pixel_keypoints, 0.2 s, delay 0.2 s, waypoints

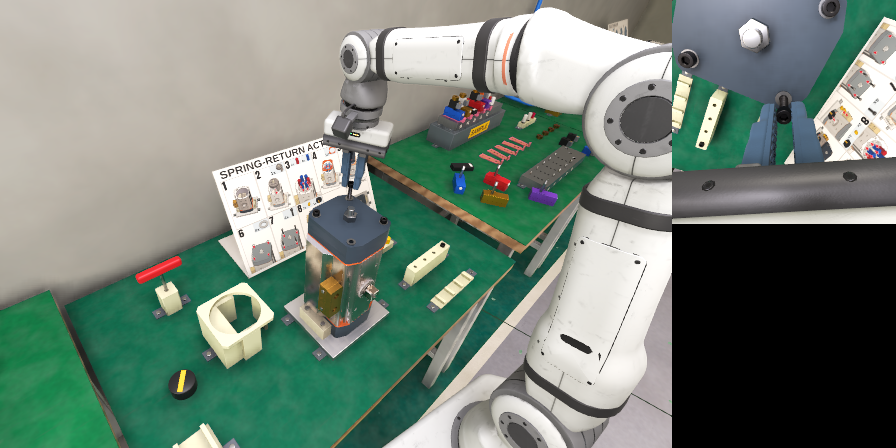R 29 -82 691, -9 76 65, -95 -26 17, 12. Base. Camera 1451, 8 -76 -65

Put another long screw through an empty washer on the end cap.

R520363523519451521506446520
